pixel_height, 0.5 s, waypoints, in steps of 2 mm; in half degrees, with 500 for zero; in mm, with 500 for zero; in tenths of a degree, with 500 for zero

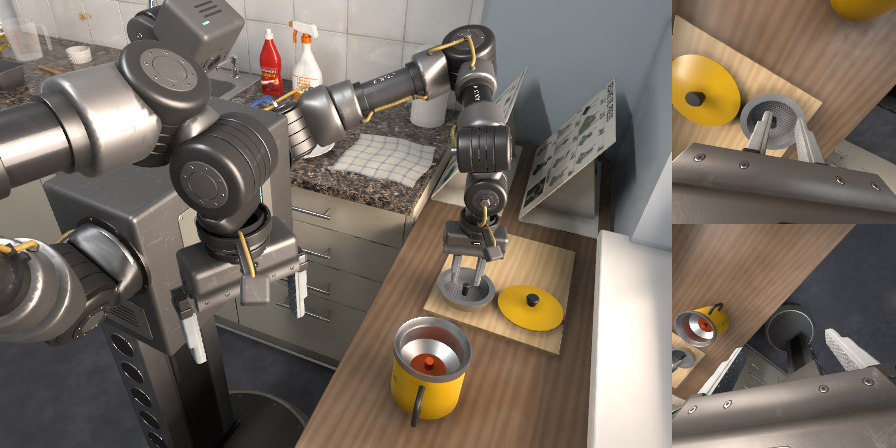R -92 431 383, 0 100 0, -84 0 -54, 110. L 266 686 741, 0 100 0, -99 0 15, 32. Base. Camera 1629, 1 60 80, 100 -1 0

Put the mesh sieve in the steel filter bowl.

R248326599 L467274460500499500500 B500500500
